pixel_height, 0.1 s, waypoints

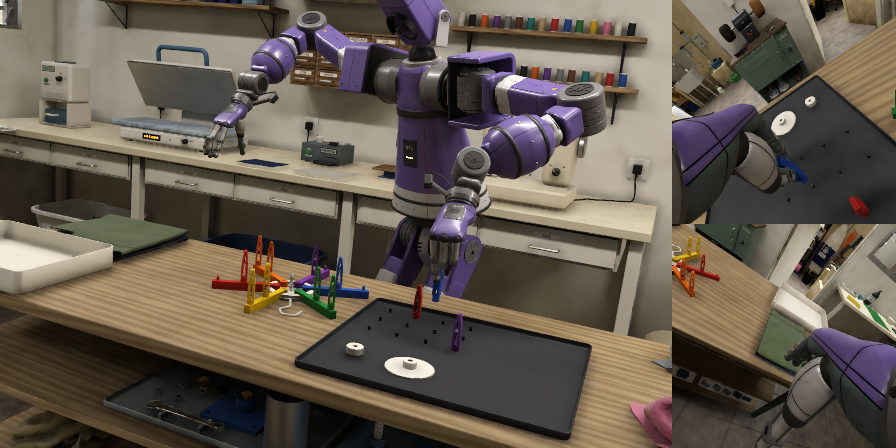R -280 267 2002, 0 100 0, -56 0 -83, 96, tips 15 -12 123, 21 106 124, 4 106 125, -13 107 122. L 228 369 1296, 0 100 -1, 38 1 93, 0, tips 14 -35 124, 16 -55 126, 6 -45 63, -10 -38 59. Base. Camera 489, 2 22 98, 100 -9 0

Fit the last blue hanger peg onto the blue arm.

R228151222500500500500 L425257142500489500500t505470485i506530483m500500500r500499499 B500500500
